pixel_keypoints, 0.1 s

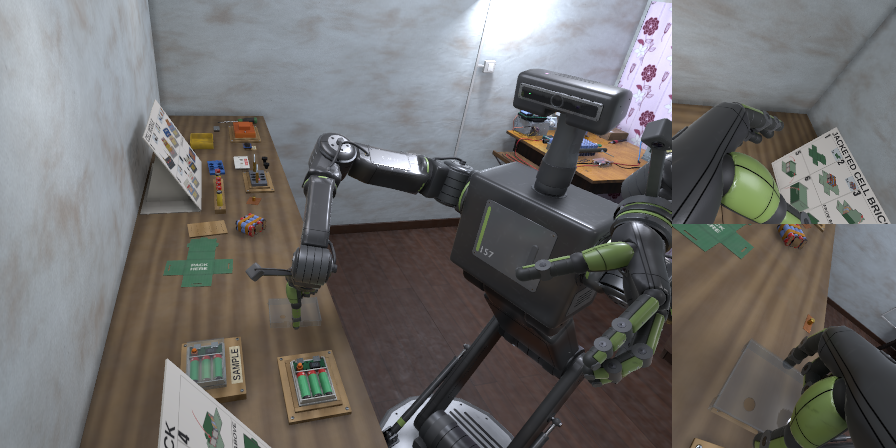R -92 187 967, -9 86 51, -16 -52 84, 49, tips 15 2 125, 16 88 126, 6 45 62, -10 42 56, -22 41 52. L 224 90 440, -91 42 9, -20 -59 78, 96, tips 15 12 123, 21 -106 124, 4 -106 125, -13 -107 122, -28 -104 102. Base. Camera 755, 8 -86 -51

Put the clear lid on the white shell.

R464569478459647486463622475t501520500i500481499m500500500r500500500l501499501 L834559500689572500758703500 B500500500
